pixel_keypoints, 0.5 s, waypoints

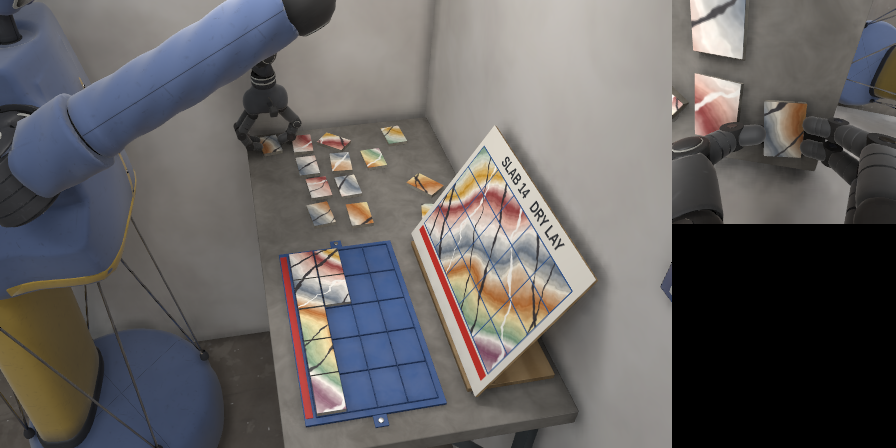R -172 -208 1683, 1 74 67, -95 21 -21, 41, tips 0 -33 159, 15 31 160, -15 31 160. Base. Camera 1810, -1 -75 -66

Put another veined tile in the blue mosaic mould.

R430308472444367472426373474t500509496i500494497m500494497 B500500500
